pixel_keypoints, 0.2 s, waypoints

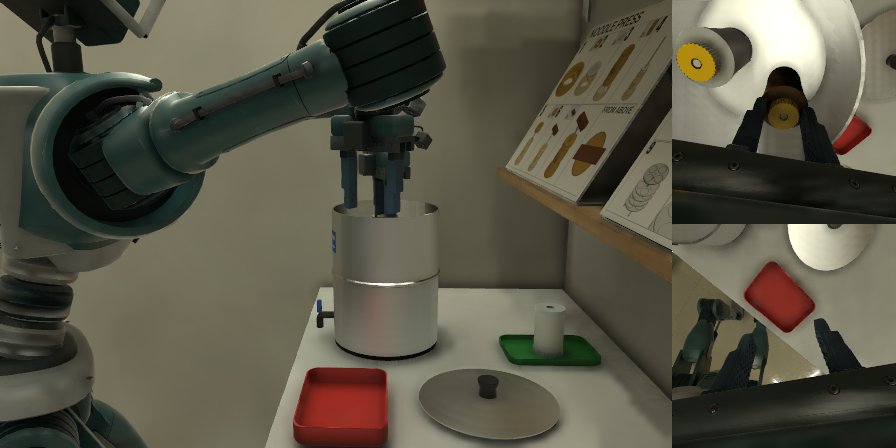R 51 -31 805, 1 98 20, 79 12 -61, 63. L 89 -13 1021, 2 98 21, 30 19 -93, 37. Base. Camera 448, -2 -98 -20

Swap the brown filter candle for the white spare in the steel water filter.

R534338500 L548388500546491509549485491 B500500500
